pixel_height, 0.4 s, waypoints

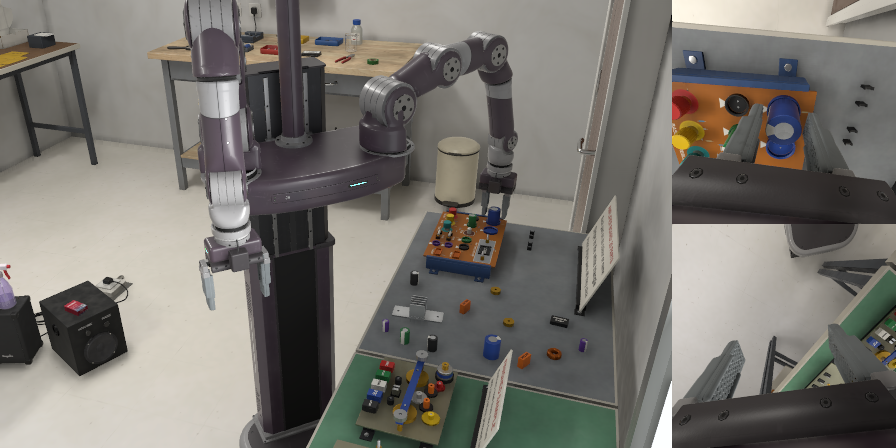R -195 692 1010, 0 100 0, 91 0 40, 94. L 447 865 1670, 0 100 0, 90 0 -43, 46. Base. Camera 938, -1 47 88, 100 1 0

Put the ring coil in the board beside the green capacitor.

R237294245500500500500 L495198116 B500500500
